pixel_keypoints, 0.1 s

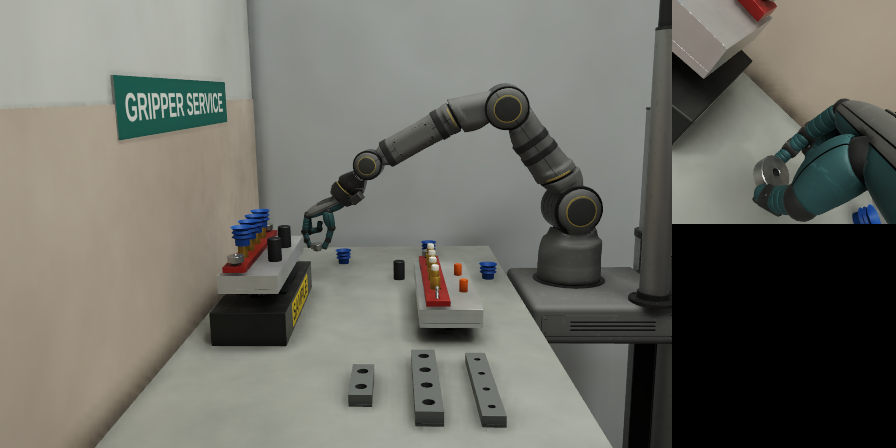R -43 45 1470, -5 98 21, -98 -9 18, 12, tips 13 22 104, 13 56 105, 5 37 53. Base. Camera 413, -3 -98 -20

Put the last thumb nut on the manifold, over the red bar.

R495444460497526462487525460t501509497i501490498m500500500 B500500500
